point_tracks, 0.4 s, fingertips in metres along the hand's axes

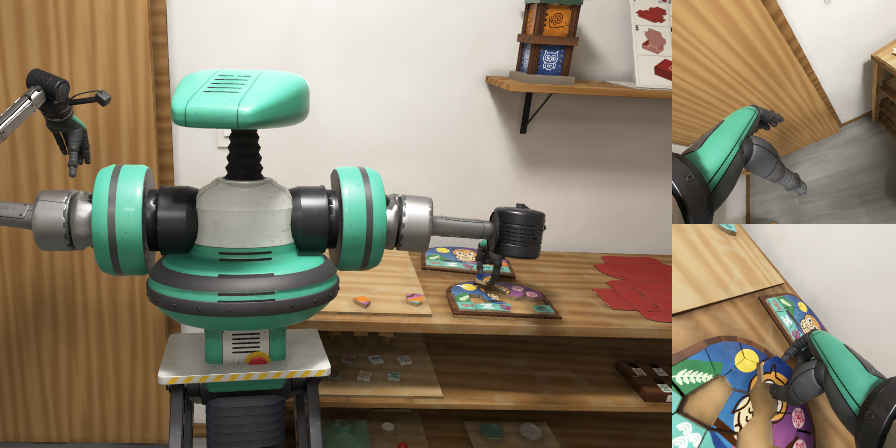R 406 137 1565, -5 93 35, -35 -35 87, 25, tips 15 18 125, 15 71 125, 7 45 63, -10 42 56, -22 42 51. L -596 -136 1345, -5 94 34, 16 35 -92, 96, tips 15 12 123, 21 -106 124, 4 -106 125, -13 -107 122, -28 -104 102. Base. Camera 681, 5 -94 -33
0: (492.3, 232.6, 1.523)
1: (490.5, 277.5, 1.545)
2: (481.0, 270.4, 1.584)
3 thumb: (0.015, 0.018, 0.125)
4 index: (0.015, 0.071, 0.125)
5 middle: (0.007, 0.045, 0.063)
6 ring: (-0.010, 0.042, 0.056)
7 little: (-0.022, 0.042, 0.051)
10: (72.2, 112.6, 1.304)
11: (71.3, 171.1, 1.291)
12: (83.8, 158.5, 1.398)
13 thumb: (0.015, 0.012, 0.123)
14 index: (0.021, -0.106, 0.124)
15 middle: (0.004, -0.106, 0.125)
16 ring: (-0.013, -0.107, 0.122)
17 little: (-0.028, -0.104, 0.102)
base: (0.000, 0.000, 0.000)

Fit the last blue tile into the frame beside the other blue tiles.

0: (492.1, 233.6, 1.525)
1: (488.9, 277.2, 1.555)
2: (482.8, 272.6, 1.580)
3 thumb: (0.015, 0.027, 0.123)
4 index: (0.016, 0.063, 0.124)
10: (72.0, 112.6, 1.304)
11: (71.2, 171.2, 1.291)
12: (83.6, 158.5, 1.398)
